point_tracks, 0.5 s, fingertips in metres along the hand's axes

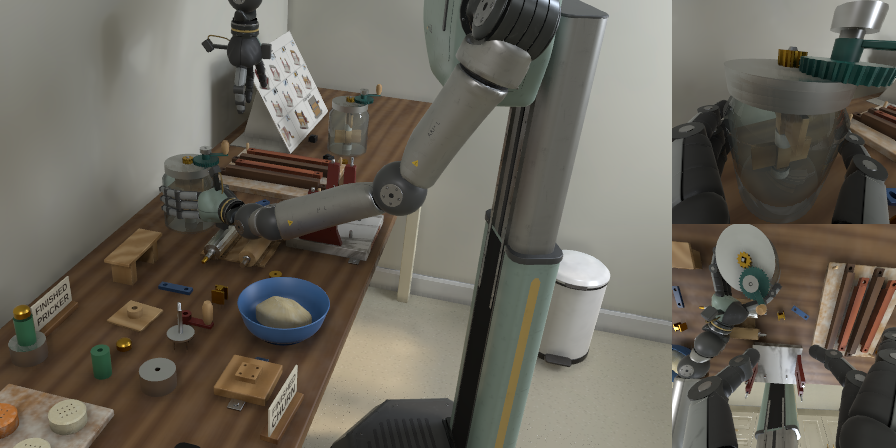R -205 -278 1562, -6 88 47, 10 -47 88, 57, tips 0 -38 145, 23 103 129, 0 37 147, -23 102 129. L -335 -75 1607, -69 -30 66, 73 -29 62, 118, tips 0 69 145, 23 -66 147, 0 -67 147, -23 -67 146. Base. Camera 792, 6 -88 -47
0: (243.9, 46.4, 1.505)
1: (240.0, 105.0, 1.528)
2: (247.5, 94.4, 1.596)
3 thumb: (0.000, -0.038, 0.145)
4 index: (0.023, 0.103, 0.129)
5 middle: (0.000, 0.037, 0.147)
6 ring: (-0.023, 0.102, 0.129)
10: (220.4, 205.2, 1.528)
11: (215.3, 183.0, 1.650)
12: (164.2, 198.7, 1.564)
13 thumb: (0.000, 0.069, 0.145)
14 index: (0.023, -0.066, 0.147)
15 middle: (0.000, -0.067, 0.147)
16 ring: (-0.023, -0.067, 0.146)
base: (0.000, 0.000, 0.000)

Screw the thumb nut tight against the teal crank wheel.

0: (256.3, 34.7, 1.509)
1: (252.4, 93.6, 1.531)
2: (259.5, 83.2, 1.601)
3 thumb: (0.000, -0.039, 0.145)
5 middle: (0.000, 0.038, 0.147)
10: (232.3, 208.2, 1.494)
11: (227.5, 184.9, 1.619)
12: (173.0, 202.1, 1.528)
13 thumb: (0.000, 0.075, 0.145)
14 index: (0.023, -0.073, 0.147)
15 middle: (0.000, -0.073, 0.147)
16 ring: (-0.023, -0.074, 0.146)
